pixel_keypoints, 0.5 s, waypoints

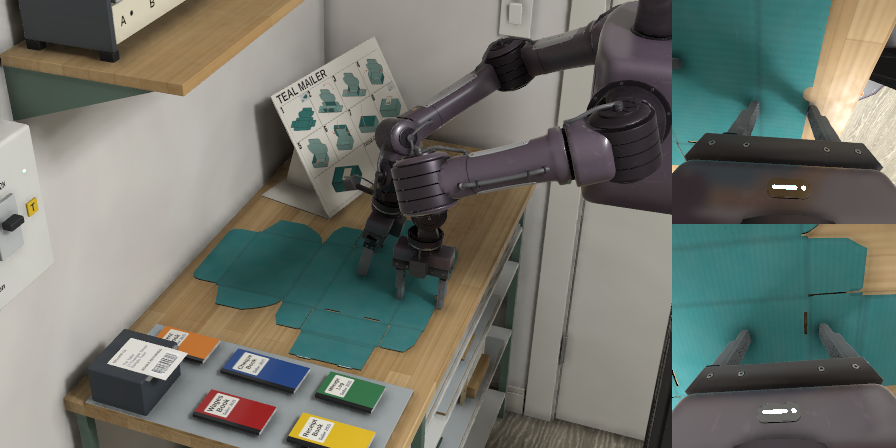R 74 65 2139, -23 78 58, 33 -50 80, 100. L 166 145 2014, -3 84 54, 94 21 -28, 71. Base. Camera 1199, -1 -85 -53

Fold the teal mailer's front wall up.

R549484504528576503544531503 L579527501594610502554595500 B500500500
